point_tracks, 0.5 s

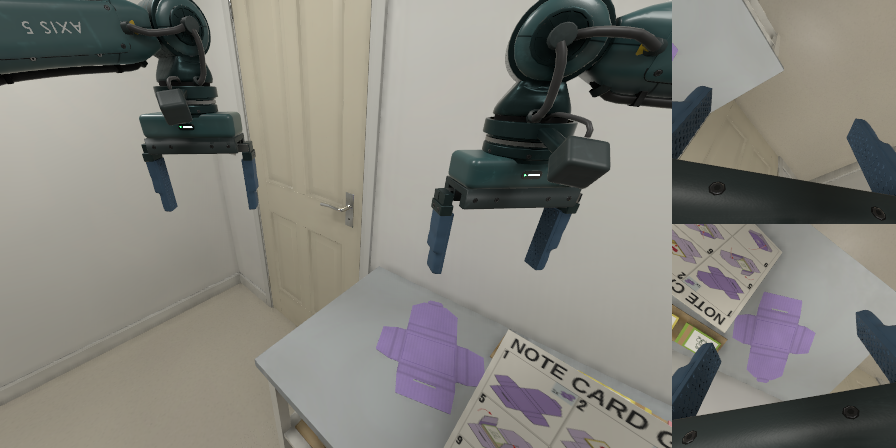R 174 40 310, 0 89 45, -100 3 -5, 110. L -185 -34 397, 0 89 45, -100 3 -5, 110. Base. Camera 629, 0 -90 -44
0: (517.4, 153.1, 0.256)
1: (539.4, 256.1, 0.313)
2: (430.6, 259.8, 0.306)
10: (191.0, 112.6, 0.343)
11: (165.2, 200.9, 0.394)
12: (254.9, 198.9, 0.401)
base: (0.000, 0.000, 0.000)

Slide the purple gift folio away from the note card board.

0: (468.0, 229.1, 0.329)
1: (494.3, 298.1, 0.389)
2: (403.7, 295.9, 0.398)
10: (190.9, 113.5, 0.346)
11: (165.2, 201.2, 0.396)
12: (254.4, 199.2, 0.403)
